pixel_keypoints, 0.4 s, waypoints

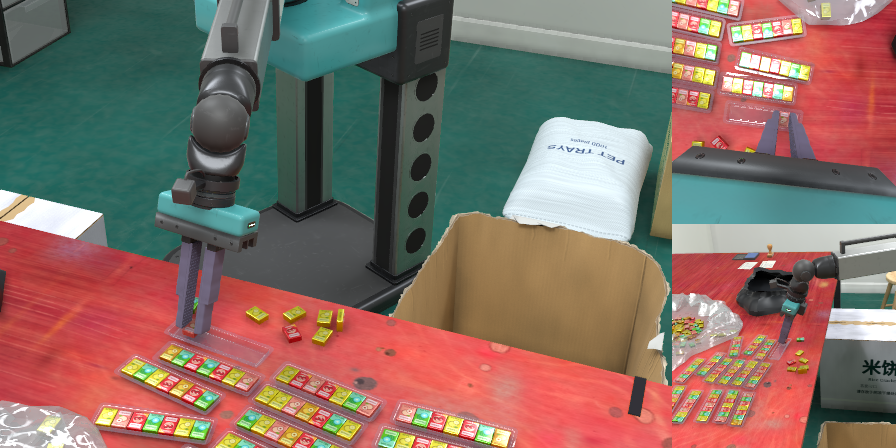R -190 128 1287, -16 95 26, -89 -26 38, 18. Camera 833, 2 -84 -54

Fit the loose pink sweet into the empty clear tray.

R369526505369658506348647504
